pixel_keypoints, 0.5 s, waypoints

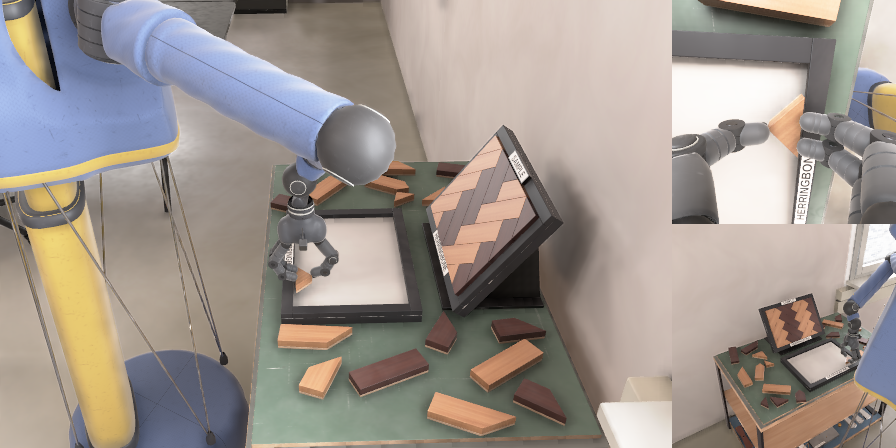R -76 123 1647, 1 83 55, -100 2 -1, 30, tips 0 -27 159, 15 25 160, -15 25 160. Base. Camera 1094, 0 -83 -55

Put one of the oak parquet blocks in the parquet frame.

R464512503472573504457573503t500512494i500490496m500490496
